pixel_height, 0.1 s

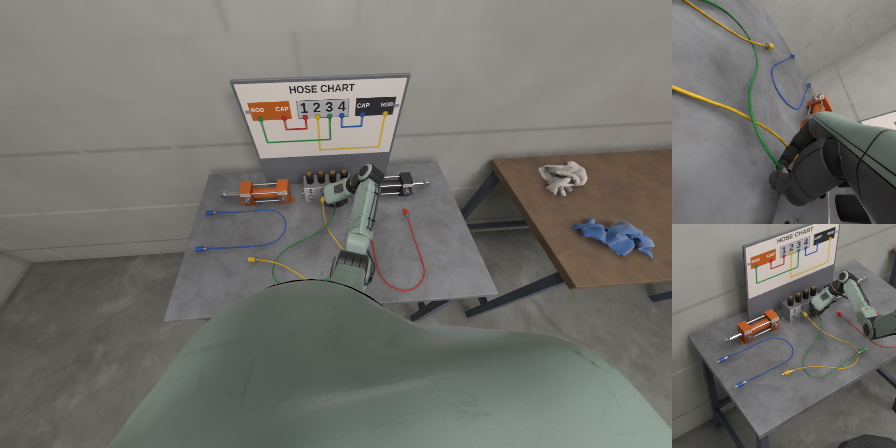R -7 781 601, -3 94 34, -100 0 -8, 0, tips 26 44 147, 23 66 149, 8 53 77, -13 51 68. Base. Head -20 57. Camera 831, 0 84 54, 100 0 0

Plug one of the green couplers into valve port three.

R333203051500500500512t493489502i497513501m500499506r500498505 B500500500
